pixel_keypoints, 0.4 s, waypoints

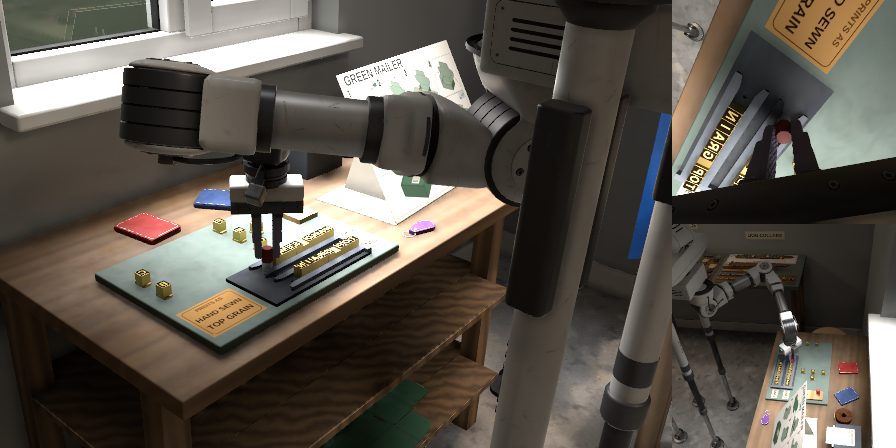R -110 40 1185, -3 90 44, -99 3 -13, 17. Base. Camera 618, 3 -90 -44

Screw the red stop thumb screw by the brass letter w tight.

R430433500446536501415537499 B500500500
